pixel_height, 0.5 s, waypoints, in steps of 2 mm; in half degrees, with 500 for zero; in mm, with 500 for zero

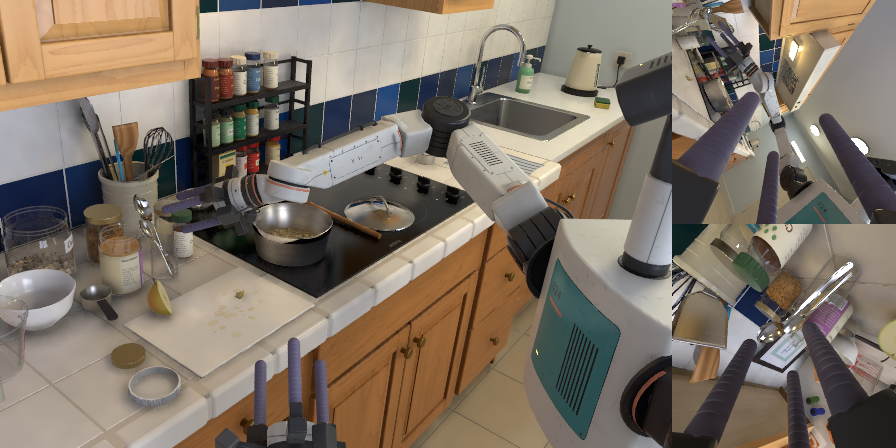R -276 554 1129, -90 40 15, 39 92 -9, 64. L -20 560 691, -10 -47 88, 5 -88 -47, 82. Camera 1618, 3 44 90, 100 -8 0

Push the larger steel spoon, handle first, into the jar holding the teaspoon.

R191208537500500500506 L290360529
